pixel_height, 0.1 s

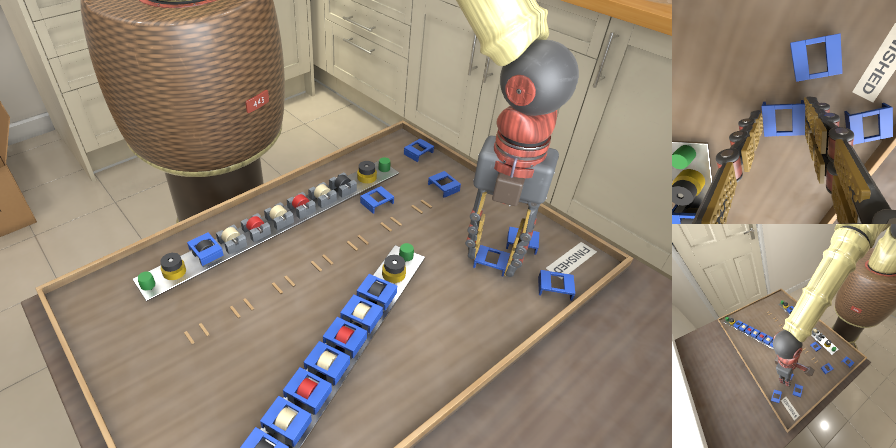R 222 564 554, 0 100 1, 91 0 -42, 44. Base. Camera 599, -1 67 74, 100 2 0

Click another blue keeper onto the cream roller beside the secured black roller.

R494247042500500500491 B500500500
